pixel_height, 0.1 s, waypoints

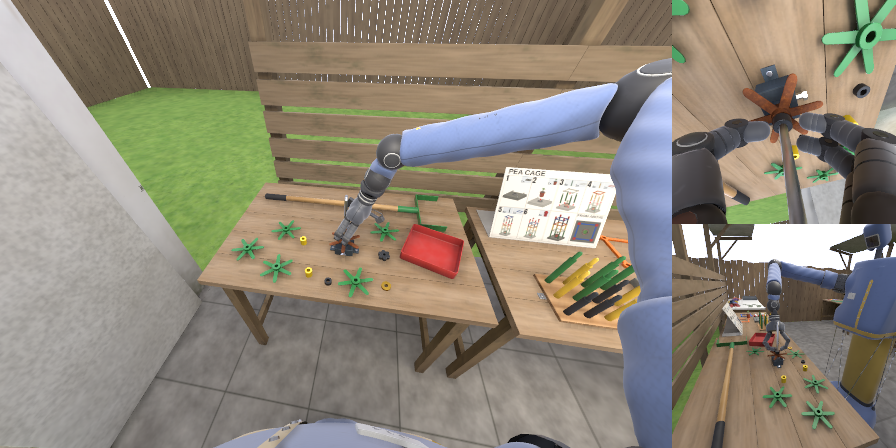R 34 603 579, -33 94 2, -46 -14 -88, 32, tips 0 -28 159, 15 27 161, -15 27 160. Base. Head 1 43. Camera 689, 0 69 73, 100 0 0

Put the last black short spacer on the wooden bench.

R344236078501500500485t500506500i500490500m500490500 B500500500 E499500
